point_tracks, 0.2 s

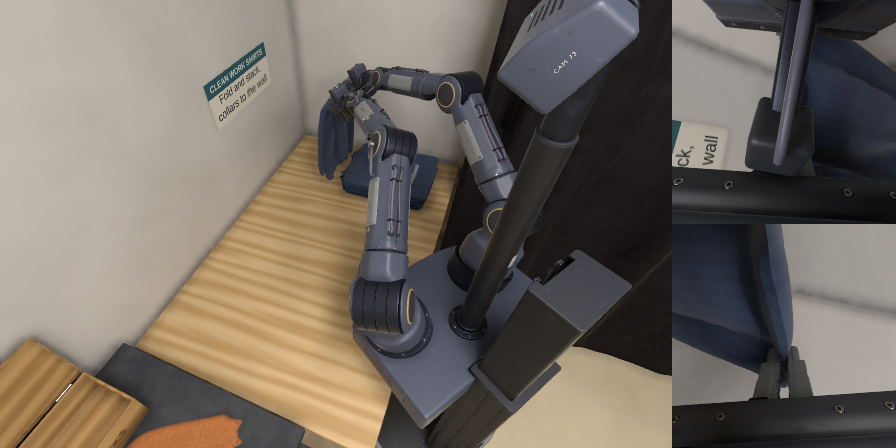R 42 -518 1322, -51 -26 82, -48 -71 -52, 7. L -8 -428 1242, -37 -37 85, 48 71 52, 7. Base. Camera 980, -5 -67 -74
0: (365.2, 80.4, 1.223)
1: (348.1, 85.8, 1.329)
2: (344.7, 79.1, 1.314)
10: (346.5, 102.4, 1.140)
11: (334.6, 102.9, 1.249)
12: (330.9, 96.0, 1.235)
base: (0.000, 0.000, 0.000)

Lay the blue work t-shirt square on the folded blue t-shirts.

0: (370.2, 80.6, 1.215)
1: (353.4, 87.1, 1.323)
2: (349.8, 80.6, 1.310)
10: (352.1, 103.2, 1.134)
11: (340.1, 104.2, 1.244)
12: (336.5, 98.1, 1.232)
base: (0.000, 0.000, -0.001)
